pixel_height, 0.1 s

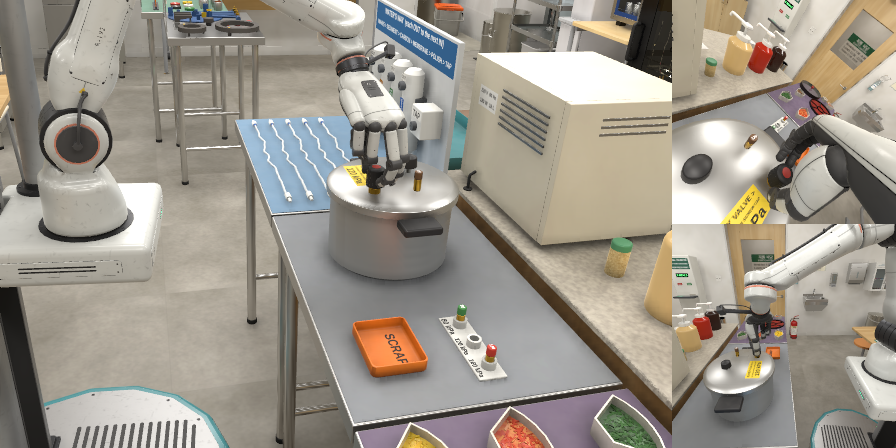R 107 514 1225, -1 100 1, 51 1 -86, 46, tips 21 33 177, 33 100 178, 9 100 178, -14 57 93, -30 55 84. Base. Camera 735, 2 46 89, 100 -5 0

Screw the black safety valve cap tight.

R376169223500455498501t500500500i500500500m500501500r500500500l500500500 B500500500
